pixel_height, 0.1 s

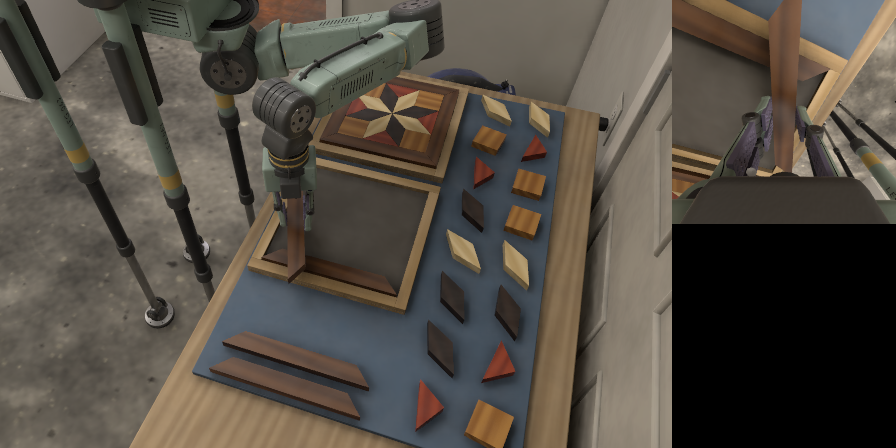R -75 791 626, 0 100 -1, -100 0 -6, 29. Base. Camera 878, 0 79 61, 100 0 0

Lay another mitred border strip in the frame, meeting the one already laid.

R292198084501531500496 B500500500
